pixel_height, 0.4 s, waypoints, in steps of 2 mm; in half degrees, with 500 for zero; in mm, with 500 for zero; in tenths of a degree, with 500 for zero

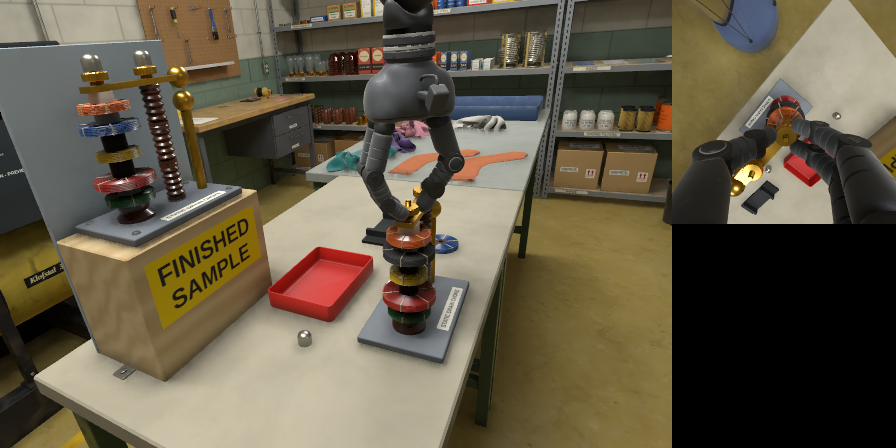R 84 206 518, 1 100 0, -98 1 -18, 17, tips 0 -20 176, 15 18 178, -15 19 178. Base. Camera 1306, -3 41 91, 100 8 0

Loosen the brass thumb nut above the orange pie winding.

R408199550500411500485t500514494i500490497m500490496 B500500500
